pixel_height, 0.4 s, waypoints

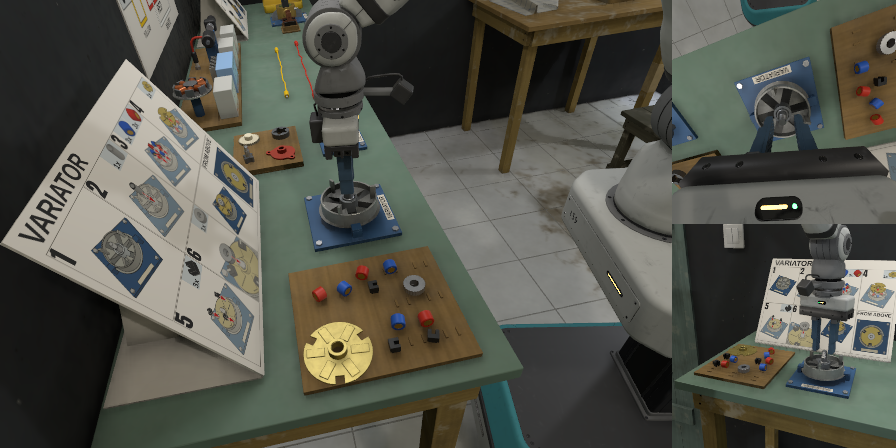R -16 378 540, 1 100 0, -4 0 -100, 29. Camera 451, -6 66 75, 100 9 0

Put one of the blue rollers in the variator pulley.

R358192094500499500495
